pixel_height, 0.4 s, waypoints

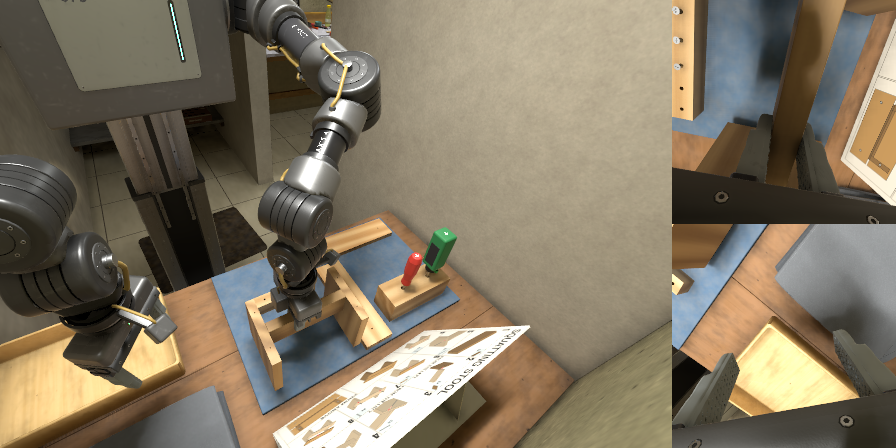R -245 484 219, 5 99 9, -7 10 -99, 85. L -30 577 334, -1 100 2, 51 2 -86, 22. Base. Camera 723, 6 68 73, 100 -9 0

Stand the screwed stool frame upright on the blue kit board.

R146347240 L296321130499499500478 B500500500
